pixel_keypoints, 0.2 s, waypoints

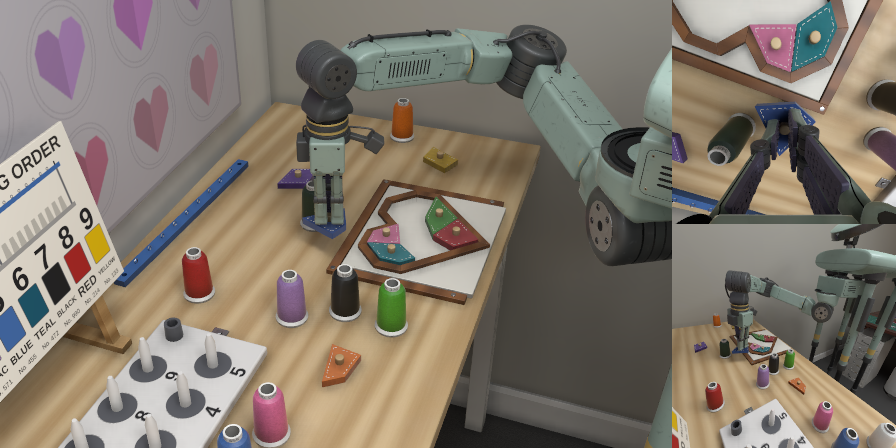R -11 -22 1330, 1 81 58, -2 58 -81, 10. Base. Camera 829, -2 -82 -58

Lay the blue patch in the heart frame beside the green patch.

R511368512510460509513469515
